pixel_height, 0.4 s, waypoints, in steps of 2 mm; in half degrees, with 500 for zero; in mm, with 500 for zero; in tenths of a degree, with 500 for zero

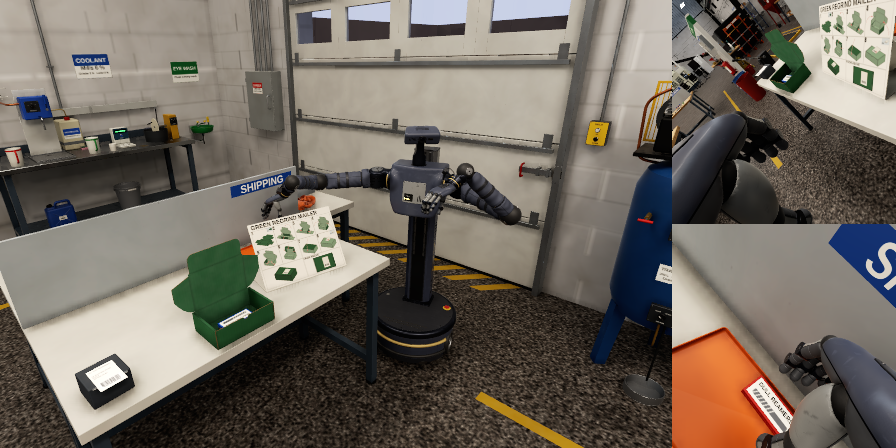R -346 757 1929, -8 99 -9, -93 -4 36, 67, tips 15 6 124, 22 88 126, 4 87 126, -12 88 122, -27 90 109. L 403 632 1651, -24 97 -11, 88 26 39, 66, tips 15 -6 124, 21 -87 125, 4 -87 125, -13 -88 122, -27 -90 109. Base. Camera 1739, -1 38 92, 100 2 0

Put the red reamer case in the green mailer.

R266237422498549479499t500500500i500500500m500500500r500500500 L431210554500500500499t500500500i500499500m500500500r500500500 B500500500
